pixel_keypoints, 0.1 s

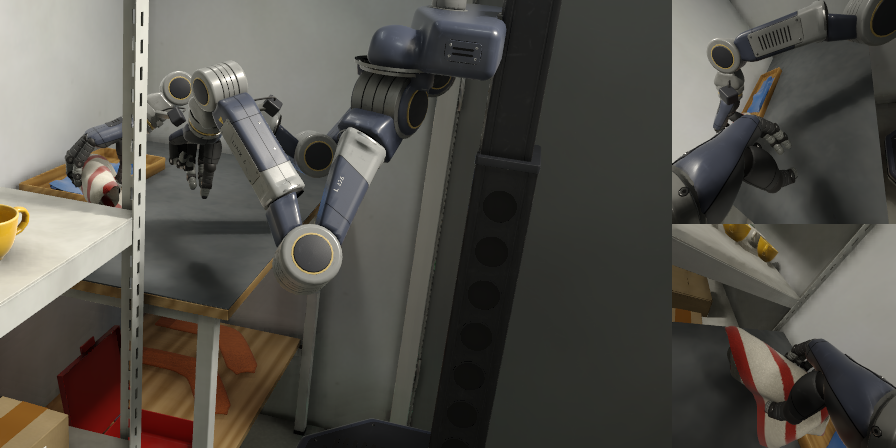R -452 -78 1465, -30 93 21, -81 -14 -57, 56, tips 18 10 125, 21 82 125, 4 82 125, -13 81 121, -28 79 109. L -237 -68 1365, -12 92 38, 42 40 -82, 28, tips 15 -25 125, 24 -69 125, 6 -68 125, -10 -40 66, -22 -39 59. Base. Camera 569, 10 -93 -34

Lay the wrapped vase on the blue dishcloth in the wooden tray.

R279326502277422499245412506t500530495i500487499m500491498r500497500l500499500 L369343500369449500362434500t500500500i501500500r500500500l500500499 B500500500
